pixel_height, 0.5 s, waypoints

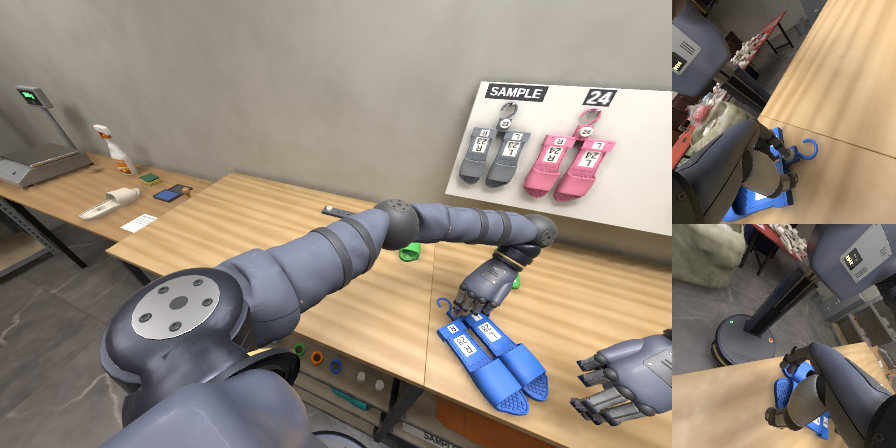R 439 460 102, -4 99 10, -92 0 -38, 61, tips 15 8 124, 23 85 125, 6 85 125, -10 40 66, -21 39 60. L 315 503 296, 0 100 -4, 84 2 54, 16, tips 15 -25 125, 15 -68 125, 7 -43 74, -10 -40 66, -21 -39 59. Base. Head 48 40. Camera 538, 0 64 77, 100 0 0

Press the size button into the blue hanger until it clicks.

R597395077500500500501t500500500i500500500m500500500r500500500l500500500 L464302043501499497501t500500500i500499502m500501499r500500500l500499500 B500500500 E499500
